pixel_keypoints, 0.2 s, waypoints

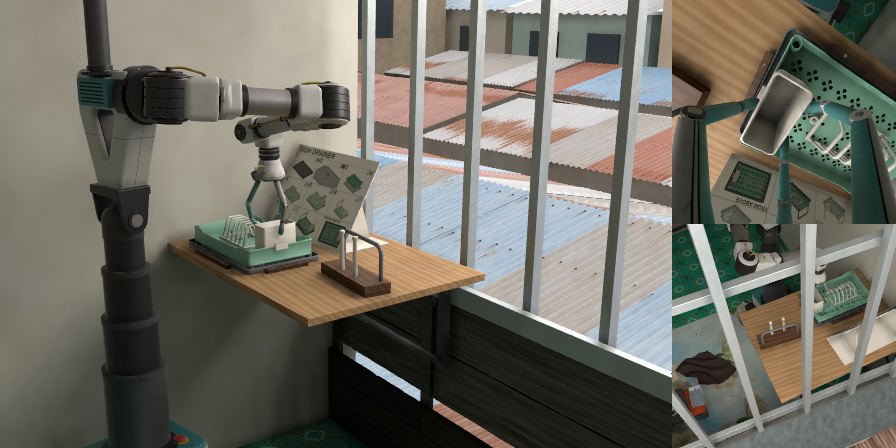R -183 12 2429, 2 97 26, -58 -20 79, 61, tips 0 -45 199, 27 17 198, -29 17 199. Base. Camera 751, 0 -97 -26

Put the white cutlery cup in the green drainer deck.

R434444500442508503430501498t500520497i497487498m503487498 B500500500
